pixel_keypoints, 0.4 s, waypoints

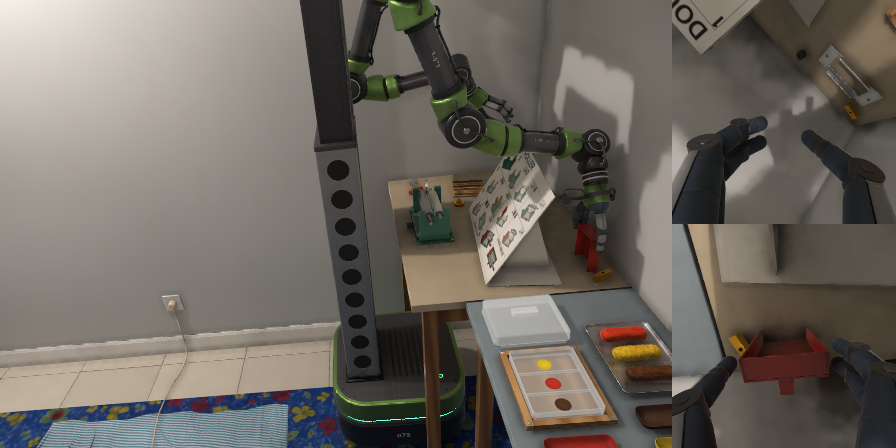R 674 29 1327, 12 86 50, 1 -50 86, 104, tips 0 -61 146, 12 59 147, -12 60 147. L 555 -345 1653, 82 58 5, -19 19 96, 37, tips 0 28 145, 12 -26 147, -12 -26 146. Base. Camera 1659, -12 -86 -50

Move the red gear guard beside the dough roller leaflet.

R757455500760532505742499495t500507500i500491500m500491500 L637313500661348500670338500t500498500i500501499m500500500 B499500500
